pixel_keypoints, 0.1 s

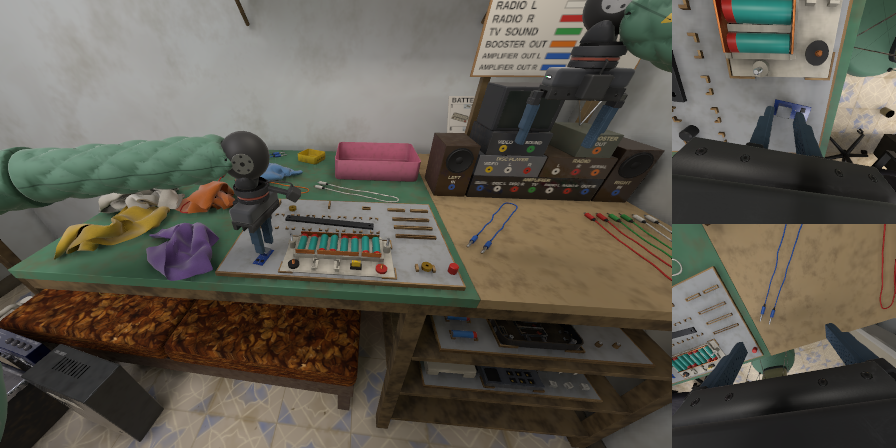R 437 -169 493, 0 82 57, 98 12 -17, 110. L -168 45 577, 0 82 57, -29 55 -79, 28. Base. Camera 1232, 0 -82 -57

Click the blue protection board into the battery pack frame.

R751267500 L420467513424543512435524511 B500500500
